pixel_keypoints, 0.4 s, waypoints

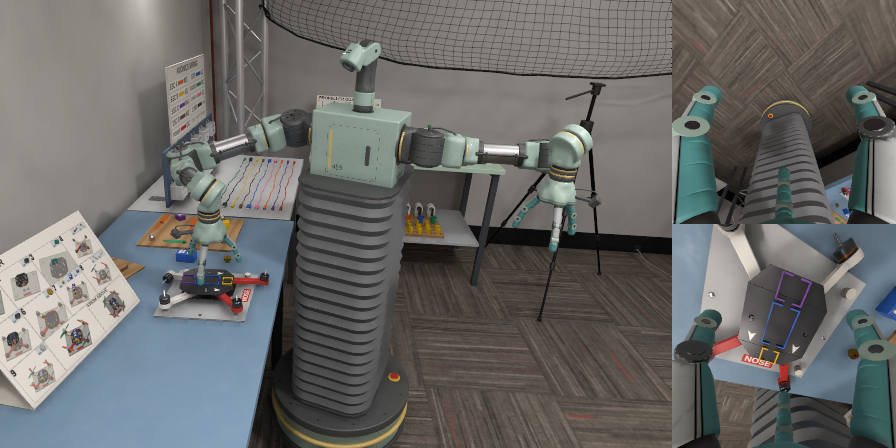R -362 112 1409, -11 85 52, 11 -51 85, 142, tips 0 -83 147, 71 41 146, -71 41 147. L 549 23 1275, -7 91 41, -20 39 -90, 142, tips 0 82 147, 71 -41 147, -71 -41 147. Base. Camera 810, 6 -91 -41

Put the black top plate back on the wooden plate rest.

R372514496354588502390545494t500501500i499500500m501499500 L719448500
